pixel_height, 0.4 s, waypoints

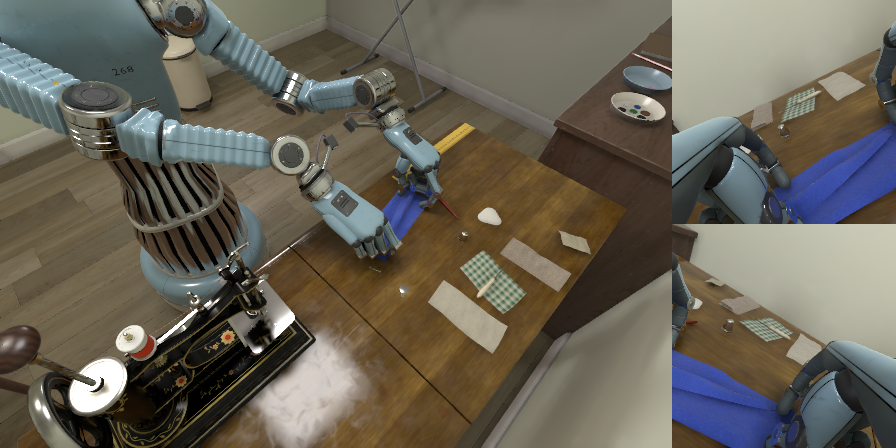R 77 576 392, 14 98 15, 78 -1 -63, 8, tips 17 66 125, 16 112 127, 7 69 81, -9 63 71, -21 61 61. L 170 576 513, -12 98 -17, -78 1 63, 15, tips 16 -61 126, 16 -115 127, 7 -69 81, -9 -63 71, -21 -61 63. Camera 592, 0 80 60, 100 0 0

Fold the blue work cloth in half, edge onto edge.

R374242012501500501505t499496503i500503501m500500500r500500501l501500501 L414198012501500501495t501498500i500498500m501500500r500500500l501500500
